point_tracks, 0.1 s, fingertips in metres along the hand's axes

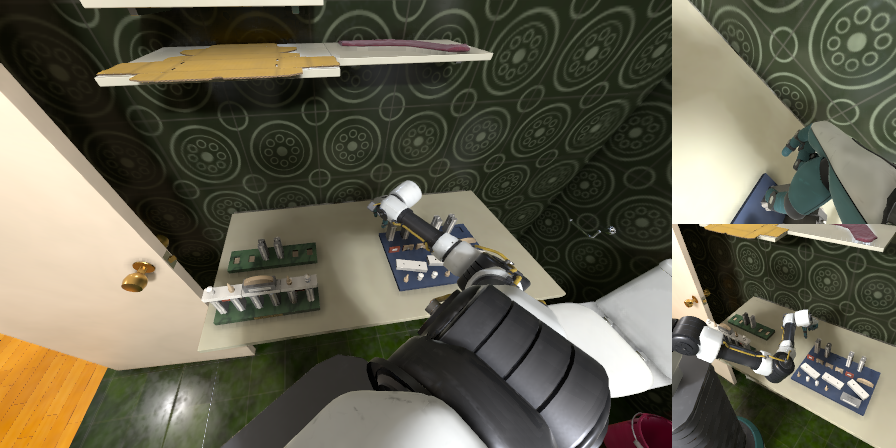R 171 -17 879, 5 69 72, -33 -67 67, 31, tips 15 15 124, 15 79 125, 6 44 74, -10 41 66, -21 39 60. Base. Head -38 46. Camera 764, 0 -69 -72
0: (381.6, 194.8, 0.792)
1: (381.7, 223.1, 0.862)
2: (375.7, 214.5, 0.896)
3 thumb: (0.015, 0.015, 0.124)
4 index: (0.015, 0.079, 0.125)
5 middle: (0.006, 0.044, 0.074)
6 ring: (-0.010, 0.041, 0.066)
7 little: (-0.021, 0.039, 0.060)
base: (0.000, 0.000, 0.000)
head: (-0.664, 0.800)

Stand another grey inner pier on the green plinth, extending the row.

0: (397.8, 193.6, 0.802)
1: (396.1, 221.6, 0.873)
2: (388.9, 213.3, 0.906)
3 thumb: (0.016, 0.015, 0.124)
5 middle: (0.006, 0.043, 0.074)
7 little: (-0.021, 0.039, 0.059)
